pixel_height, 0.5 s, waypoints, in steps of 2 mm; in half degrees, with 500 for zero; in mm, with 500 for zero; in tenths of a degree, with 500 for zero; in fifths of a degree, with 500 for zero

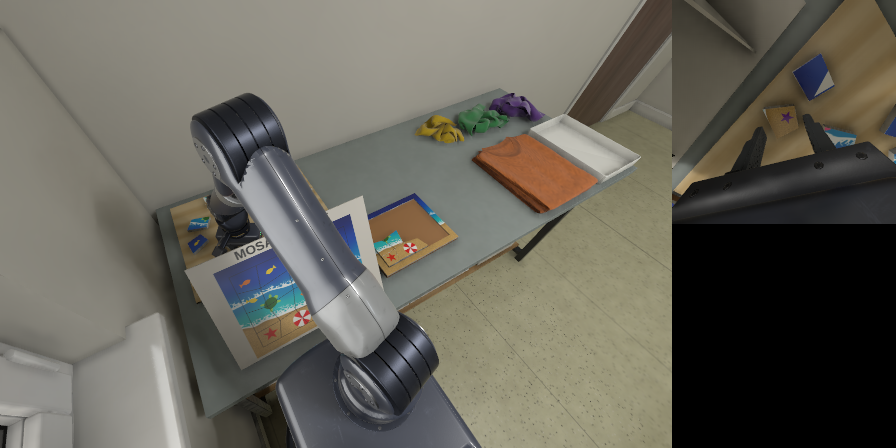R -254 737 452, 0 100 1, -100 0 0, 55. Base. Head -29 53. Camera 1590, 0 80 60, 100 0 0

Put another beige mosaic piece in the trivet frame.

R251257414500502500500 B500500500
